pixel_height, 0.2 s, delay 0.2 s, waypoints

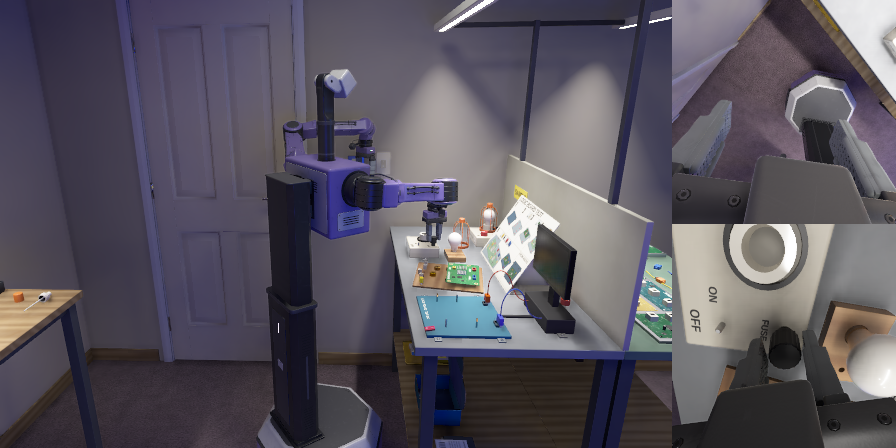R 417 645 1905, 0 100 0, 95 0 30, 35. L 136 407 2184, 0 100 0, 53 0 -85, 94. Base. Camera 731, 0 29 96, 100 1 0

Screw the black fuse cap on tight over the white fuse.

R433236087500389500500 L364171324 B500500500
